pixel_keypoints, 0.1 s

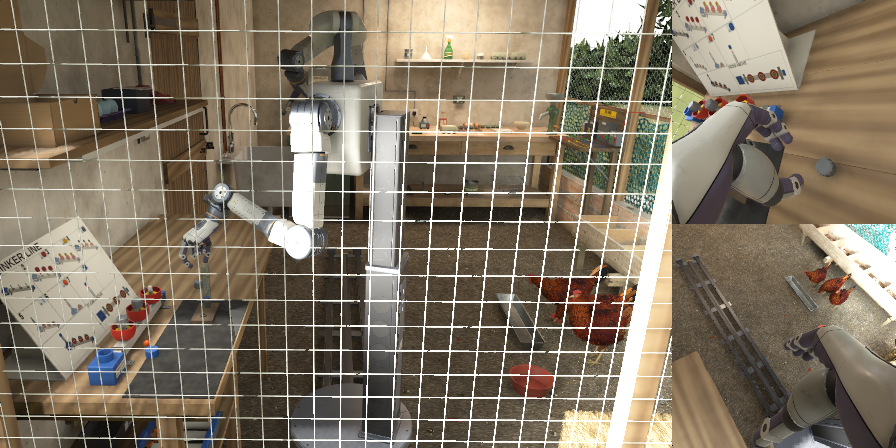R -142 -409 1983, -34 82 47, 82 1 58, 96, tips 15 -12 123, 21 106 124, 4 106 125, -13 107 122, -28 104 102. L -432 116 1660, -1 95 31, 79 -18 59, 38, tips 16 -21 124, 24 -74 125, 6 -73 125, -10 -40 66, -21 -39 59. Base. Camera 1571, 1 -95 -31

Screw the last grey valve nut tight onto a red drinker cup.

R471290499 L361500506370552505356557508t500500500i500500500m500500499r500500500l500499500 B500500500
